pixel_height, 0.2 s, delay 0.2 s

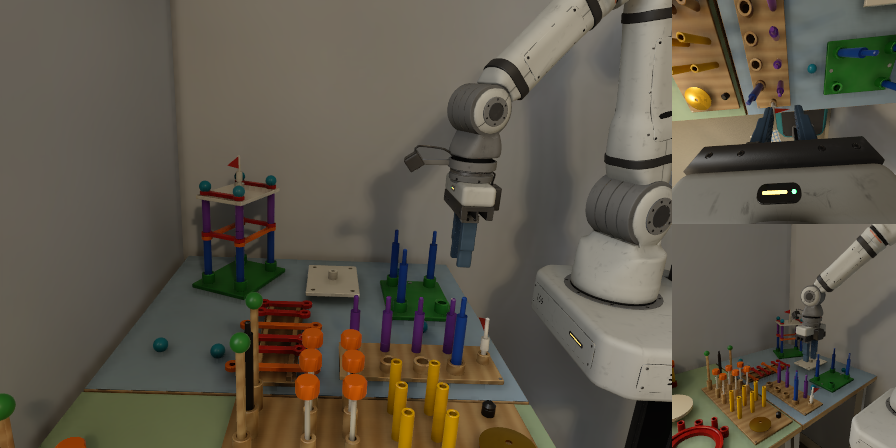R 207 263 724, 0 100 1, -1 -1 100, 30. Camera 433, 1 29 96, 100 -4 0

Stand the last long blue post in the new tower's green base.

R466279153499500500500
